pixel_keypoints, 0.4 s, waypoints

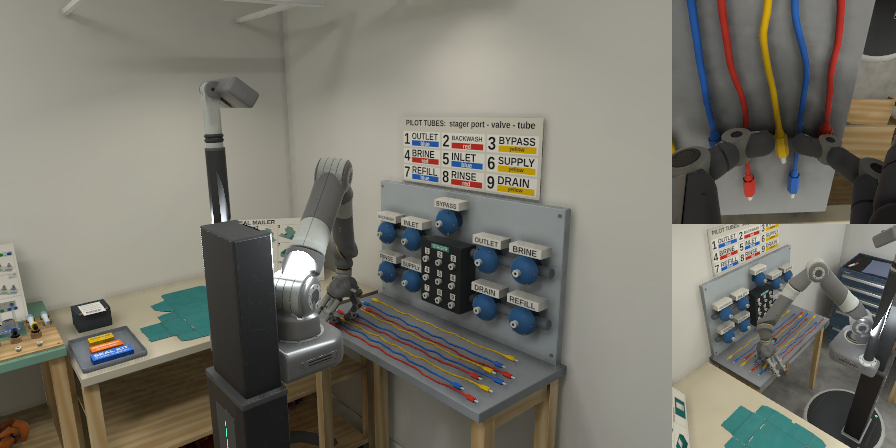R 23 356 1971, -3 97 24, -83 11 -54, 16, tips 0 -21 158, 30 122 159, 0 18 159, -30 122 159. Base. Camera 810, -4 -97 -23

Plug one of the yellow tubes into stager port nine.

R510602493514646495504650492t500500500i500502498m500502501r500502498
